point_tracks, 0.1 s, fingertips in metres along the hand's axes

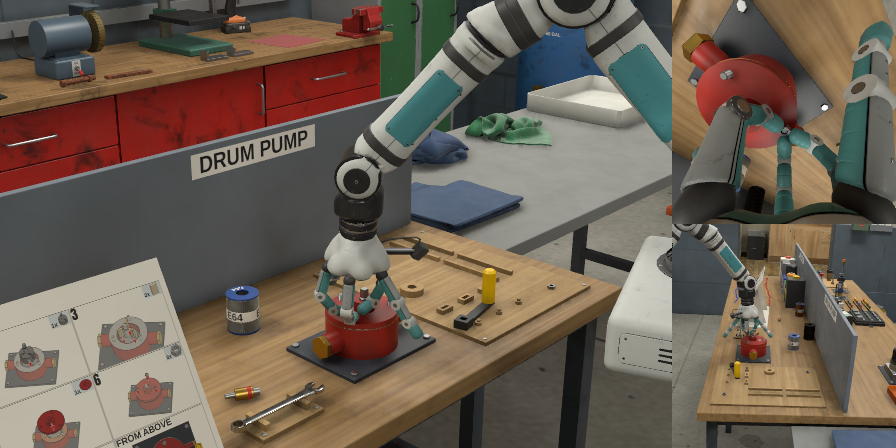R 31 149 1579, -2 90 43, -78 25 -57, 13, tips 0 -15 133, 107 -35 134, 9 12 133, -8 12 133, -107 -35 135. Base. Camera 1613, -1 -94 -35
0: (356.5, 248.7, 1.528)
1: (362.1, 312.0, 1.589)
2: (346.2, 318.3, 1.570)
3 thumb: (0.000, -0.015, 0.133)
4 index: (0.107, -0.035, 0.134)
5 middle: (0.009, 0.012, 0.133)
6 ring: (-0.008, 0.012, 0.133)
7 little: (-0.107, -0.035, 0.135)
base: (0.000, 0.000, 0.000)

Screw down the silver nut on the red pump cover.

0: (356.3, 248.8, 1.528)
1: (361.9, 312.1, 1.588)
2: (346.1, 318.3, 1.570)
4 index: (0.113, -0.037, 0.129)
5 middle: (0.008, 0.011, 0.133)
7 little: (-0.111, -0.036, 0.131)
